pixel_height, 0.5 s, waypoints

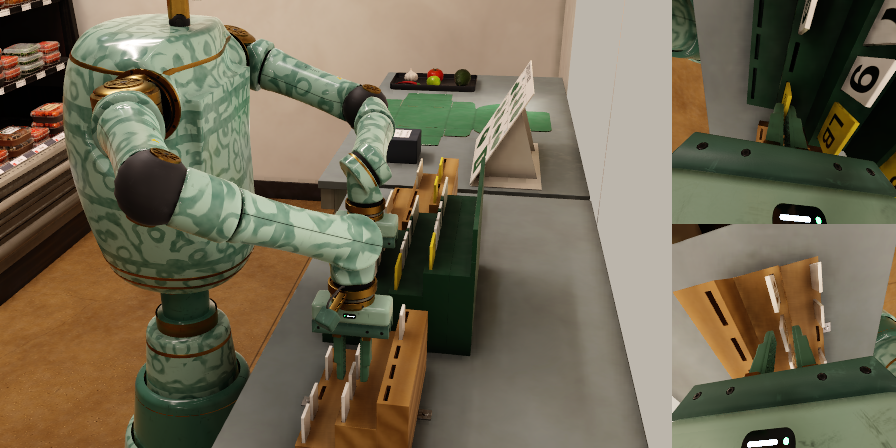R 16 671 1012, 0 100 0, -98 0 20, 24. L 43 663 1298, 0 100 1, 98 0 -20, 4. Base. Camera 778, -1 39 92, 100 1 0

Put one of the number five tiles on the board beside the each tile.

R352371105500500500476 L364283103500501500496
